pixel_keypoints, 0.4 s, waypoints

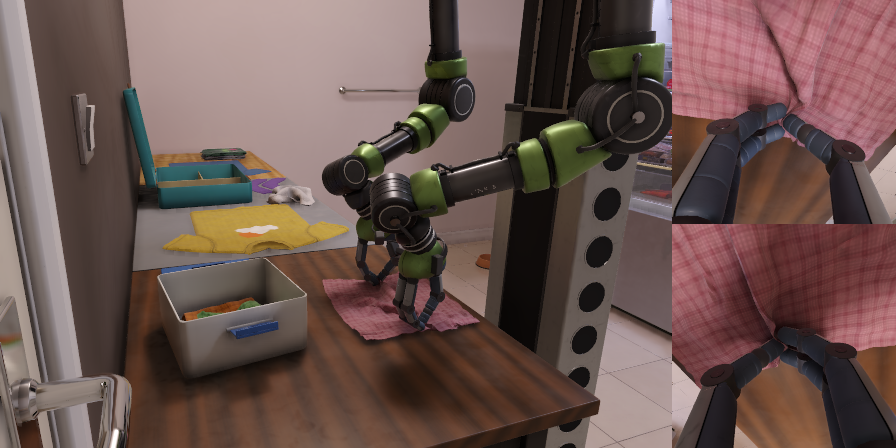R 86 115 1065, -1 96 28, -100 1 -6, 0, tips 0 -9 144, 12 3 146, -12 2 146. L 148 171 877, -1 96 28, 85 -14 51, 0, tips 0 8 145, 12 -6 146, -12 -6 145. Base. Camera 425, 1 -96 -28

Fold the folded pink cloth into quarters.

R557457495549538488541537487t500526484i500478488m500481489 L605496493594593485585594484t500473483i500522488m500519490 B500500500
